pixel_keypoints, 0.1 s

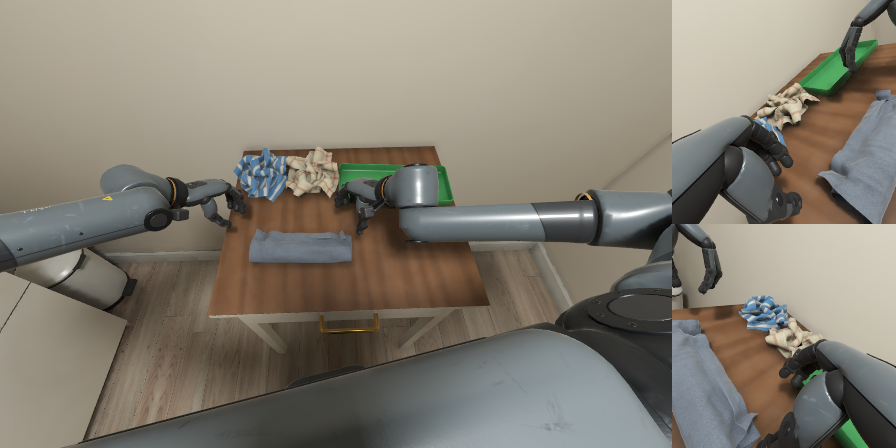R 36 -22 665, -21 61 77, -46 -75 47, 75, tips 17 1 124, 28 92 125, 6 92 125, -17 92 121. L -252 -21 663, 22 59 78, -46 77 -45, 29, tips 16 -24 123, 26 -70 125, 6 -70 124, -15 -70 121. Base. Head -13 56. Camera 1437, 0 -55 -83

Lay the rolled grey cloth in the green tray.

R527439488523511498509469496t500500500i500500500m500500500r500500500 L364439490386499501397479496t500500500i500500500m500500500r500500500 B500500500
